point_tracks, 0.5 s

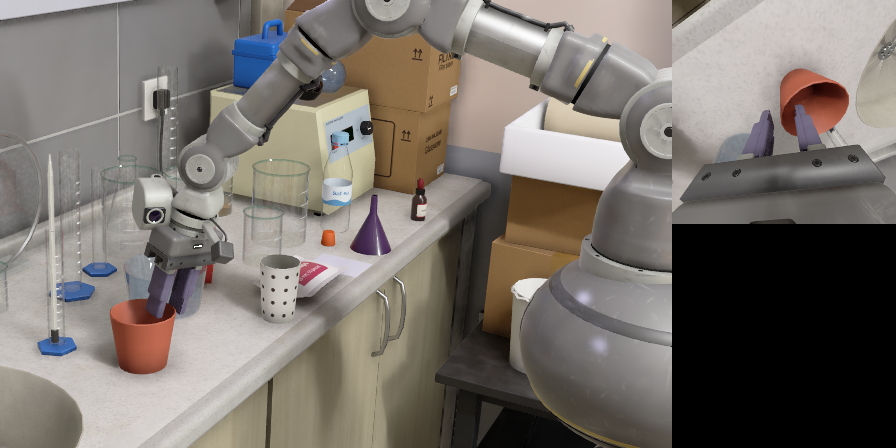R -242 115 1504, -31 89 34, -63 7 -77, 32. Camera 695, 6 -94 -33
0: (187.8, 229.0, 1.464)
1: (179.5, 301.3, 1.524)
2: (151.8, 306.0, 1.484)

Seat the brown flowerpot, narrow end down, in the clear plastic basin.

0: (187.7, 228.9, 1.464)
1: (170.9, 302.7, 1.512)
2: (160.3, 304.5, 1.496)
